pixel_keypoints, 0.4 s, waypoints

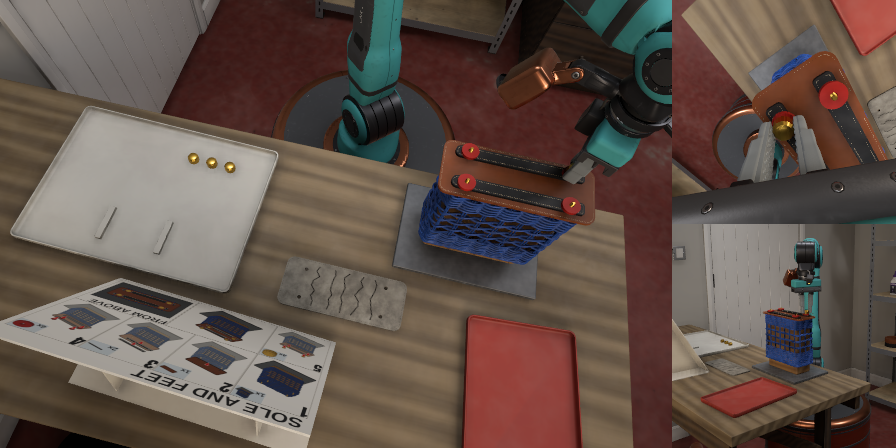R 360 -84 665, -5 40 91, -56 75 -36, 21. Base. Camera 826, 5 -40 -91

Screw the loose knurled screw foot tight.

R790341500745397504731435495
